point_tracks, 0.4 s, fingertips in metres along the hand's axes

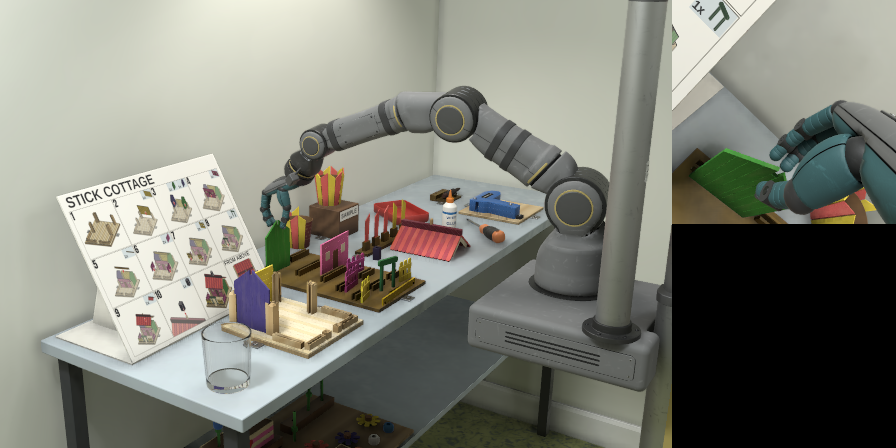R -127 -4 1808, 0 95 30, -80 -18 57, 20, tips 12 23 105, 18 56 105, 3 56 105. Base. Camera 653, 0 -95 -30
0: (274.9, 167.0, 1.772)
1: (283.0, 223.1, 1.797)
2: (268.8, 219.7, 1.819)
3 thumb: (0.012, 0.023, 0.105)
4 index: (0.018, 0.056, 0.105)
5 middle: (0.003, 0.056, 0.105)
base: (0.000, 0.000, 0.000)

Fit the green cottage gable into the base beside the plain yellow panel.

0: (275.3, 171.2, 1.774)
1: (280.7, 226.5, 1.803)
2: (271.6, 224.3, 1.817)
3 thumb: (0.013, 0.031, 0.105)
4 index: (0.018, 0.047, 0.106)
5 middle: (0.003, 0.048, 0.105)
